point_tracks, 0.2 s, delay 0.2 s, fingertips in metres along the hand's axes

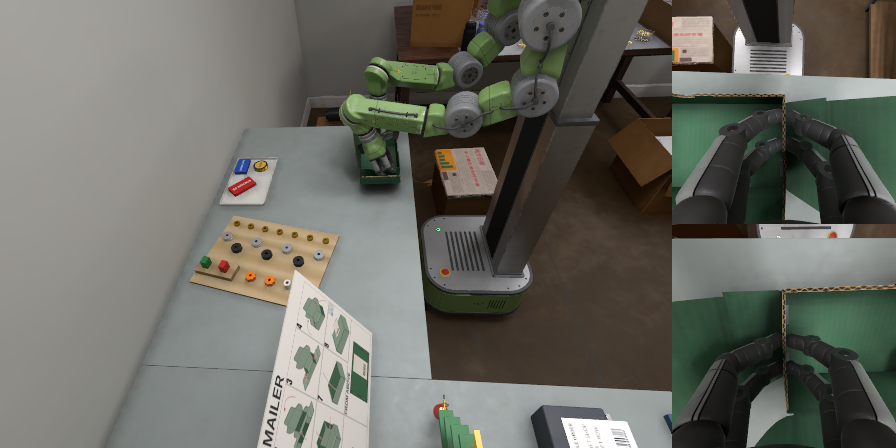R 158 -331 1388, 7 68 73, -6 74 -67, 1, tips 18 -8 146, 18 9 143, -18 8 146, -18 -6 145. L 176 -181 1236, 48 61 63, -7 74 -67, 0, tips 19 5 145, 18 -6 146, -18 -6 145, -18 6 146. Base. Camera 852, -8 -68 -73
0: (376.8, 107.6, 1.300)
1: (376.3, 134.6, 1.395)
2: (376.4, 137.7, 1.381)
3 thumb: (0.018, -0.008, 0.146)
4 index: (0.018, 0.009, 0.143)
5 middle: (-0.018, 0.008, 0.146)
6 ring: (-0.018, -0.006, 0.145)
10: (372.2, 143.1, 1.161)
11: (386.9, 171.5, 1.230)
12: (386.7, 167.8, 1.243)
13 thumb: (0.019, 0.005, 0.145)
14 index: (0.018, -0.006, 0.146)
15 middle: (-0.018, -0.006, 0.145)
16 ring: (-0.018, 0.006, 0.146)
base: (0.000, 0.000, 0.000)

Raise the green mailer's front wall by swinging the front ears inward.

0: (376.7, 108.6, 1.304)
1: (376.6, 135.5, 1.399)
2: (376.7, 138.6, 1.385)
3 thumb: (0.019, -0.002, 0.144)
4 index: (0.018, -0.006, 0.138)
5 middle: (-0.018, -0.003, 0.142)
6 ring: (-0.018, 0.004, 0.141)
10: (374.1, 145.9, 1.168)
11: (389.0, 174.0, 1.236)
12: (388.8, 170.1, 1.249)
13 thumb: (0.019, -0.025, 0.124)
14 index: (0.018, 0.039, 0.109)
15 middle: (-0.018, 0.037, 0.112)
16 ring: (-0.018, -0.038, 0.110)
